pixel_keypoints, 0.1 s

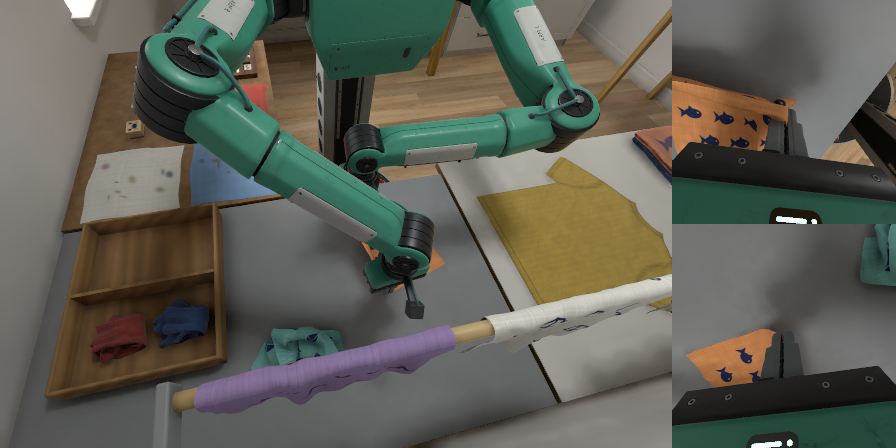R 108 136 667, -3 53 85, -95 25 -19, 2. L 45 -32 766, -4 52 85, -44 -77 45, 2. Base. Camera 719, 3 -52 -85

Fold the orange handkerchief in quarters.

R551564505544597503537599505 L513436504508479501511486506 B500500500
